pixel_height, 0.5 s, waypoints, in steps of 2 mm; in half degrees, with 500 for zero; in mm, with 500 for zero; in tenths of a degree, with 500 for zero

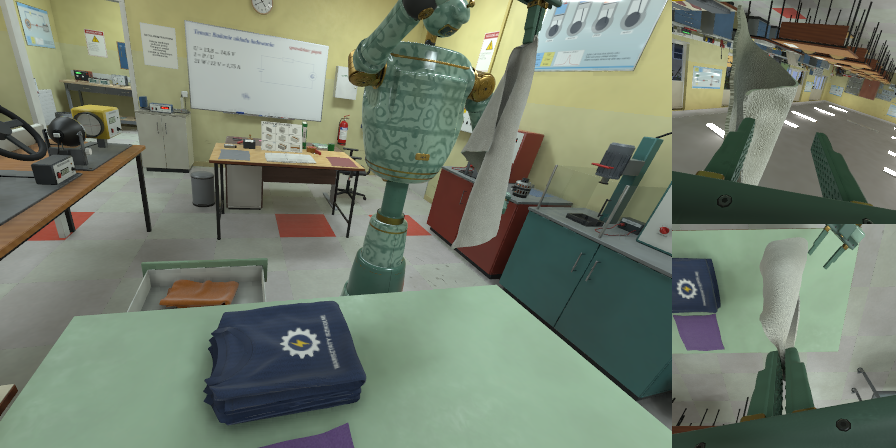R 445 -162 830, 5 99 -16, 89 4 46, 5. L 543 287 898, -39 9 -92, 92 0 -39, 55. Base. Camera 1459, 5 41 91, 99 -13 0

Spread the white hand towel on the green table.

R536036811500516497502 L486207586500480500500 B500500500
